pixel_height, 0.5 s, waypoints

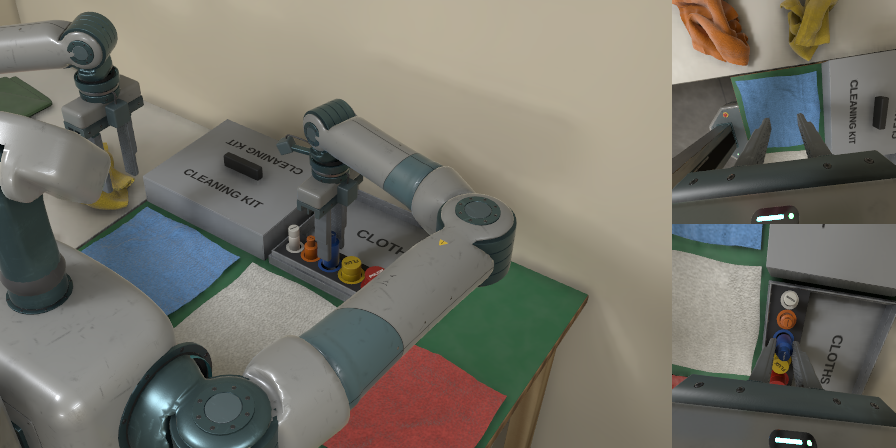R -7 981 1093, 0 100 0, 58 0 82, 29. L -376 859 1141, 1 100 0, 58 0 81, 49. Base. Camera 1048, 0 65 76, 100 0 0

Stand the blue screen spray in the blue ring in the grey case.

R330252053500501500494 L118175189500499500500 B500500500
